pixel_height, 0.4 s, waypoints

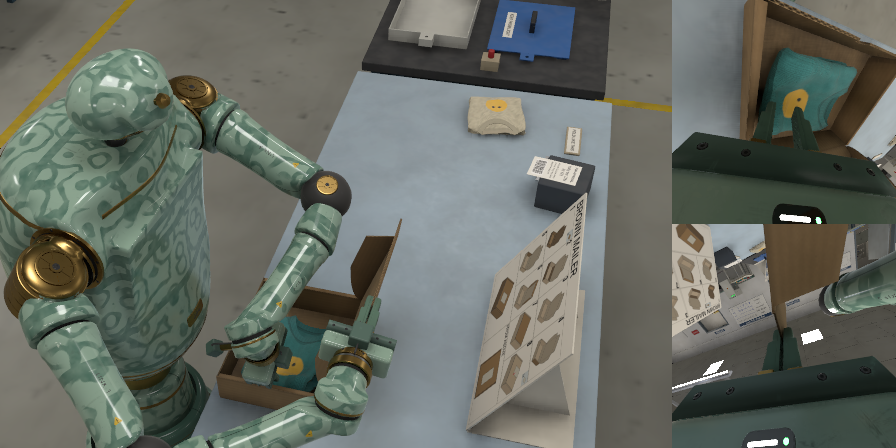R 45 1063 1002, 27 -1 96, -95 -15 27, 2. L -132 1297 1066, 12 91 40, 25 -41 87, 24. Base. Camera 1366, -1 66 75, 100 1 0

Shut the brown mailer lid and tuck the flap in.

R371305303500500500498 L273358095498500501500 B500500500
